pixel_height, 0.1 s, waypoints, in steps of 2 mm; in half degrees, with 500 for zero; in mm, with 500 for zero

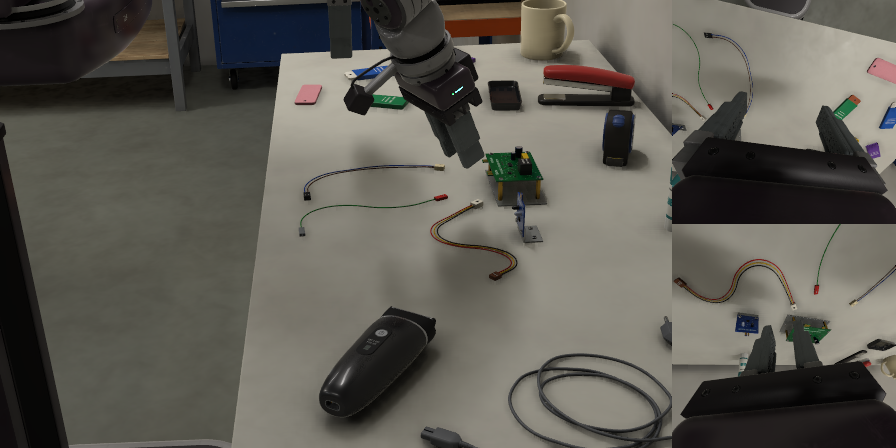R 130 447 1063, 34 91 23, -48 -4 88, 26. L -10 380 1313, 0 100 0, -1 0 100, 94. Camera 1395, -2 45 89, 100 4 0

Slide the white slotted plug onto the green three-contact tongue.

R475162459506484485500 L340037508
